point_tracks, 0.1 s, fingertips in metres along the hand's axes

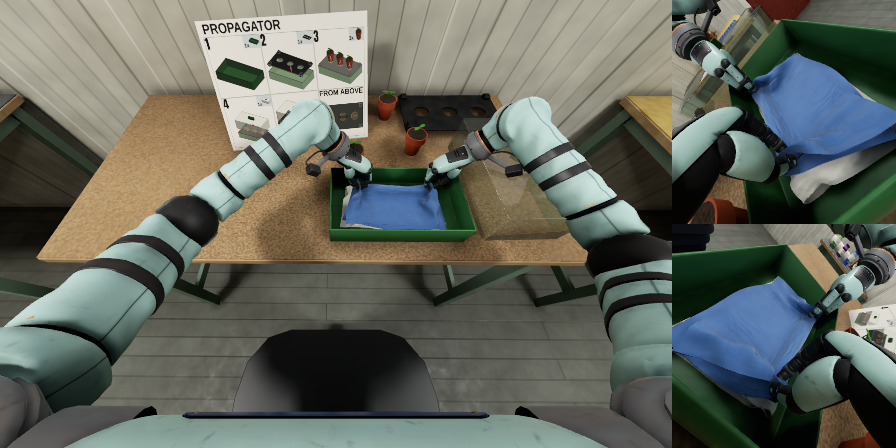R 251 -97 575, 0 50 87, -100 -1 0, 0, tips 13 38 101, 13 52 104, 6 38 53. L 52 -97 576, 0 50 87, -100 -1 0, 0, tips 13 -43 102, 13 -55 104, 6 -38 53. Base. Head 0 50. Camera 494, 0 -49 -87
0: (454.6, 148.5, 0.471)
1: (436.7, 185.2, 0.575)
2: (428.9, 185.1, 0.575)
3 thumb: (0.013, 0.038, 0.101)
4 index: (0.013, 0.052, 0.104)
5 middle: (0.006, 0.038, 0.053)
10: (359.7, 148.6, 0.472)
11: (351.2, 185.2, 0.576)
12: (358.9, 185.2, 0.576)
13 thumb: (0.013, -0.043, 0.102)
14 index: (0.013, -0.055, 0.104)
15 middle: (0.006, -0.038, 0.053)
base: (0.000, 0.000, 0.000)
head: (0.000, 0.868)

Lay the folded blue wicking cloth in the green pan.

0: (450.9, 153.8, 0.486)
1: (434.1, 188.4, 0.591)
2: (426.5, 188.3, 0.591)
3 thumb: (0.014, 0.043, 0.100)
4 index: (0.014, 0.044, 0.101)
5 middle: (0.006, 0.037, 0.053)
10: (358.9, 154.0, 0.486)
11: (350.8, 188.5, 0.591)
12: (358.4, 188.5, 0.591)
13 thumb: (0.014, -0.048, 0.100)
14 index: (0.014, -0.045, 0.102)
15 middle: (0.006, -0.037, 0.053)
